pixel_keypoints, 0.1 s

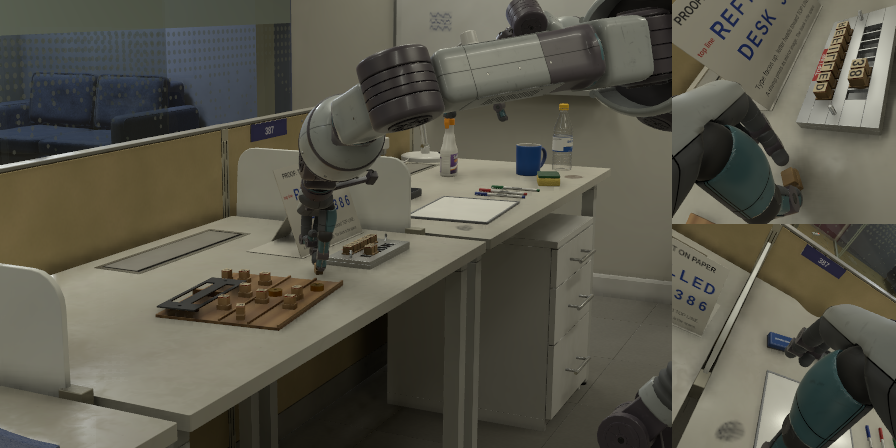R 333 -265 2579, 0 98 20, -81 -12 58, 119, tips 21 -14 152, 30 130 154, 6 130 155. L -37 71 2225, -1 98 20, 27 20 -94, 14, tips 22 -34 154, 23 -82 154, 9 -55 93. Base. Camera 555, 0 -98 -20

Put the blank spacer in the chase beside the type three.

R638258500i500500500 L480468501t500500500i500500500m500500500 B500500500
